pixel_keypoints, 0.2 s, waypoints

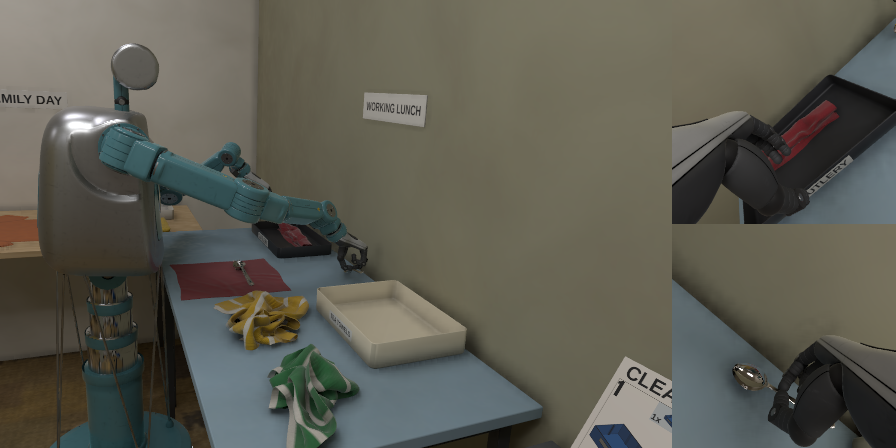R 55 146 1597, 1 96 26, 94 -10 33, 0, tips 18 37 106, 20 52 108, 6 45 64. L -277 -55 1885, -5 97 24, -92 5 -39, 46, tips 15 -16 124, 21 -78 126, 4 -77 125. Base. Camera 551, 5 -97 -24

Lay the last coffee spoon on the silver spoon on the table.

R516513500513569500519568500t501503499i500498499m500500500 L423427500415477501431476499t500500500i500500500m500500500
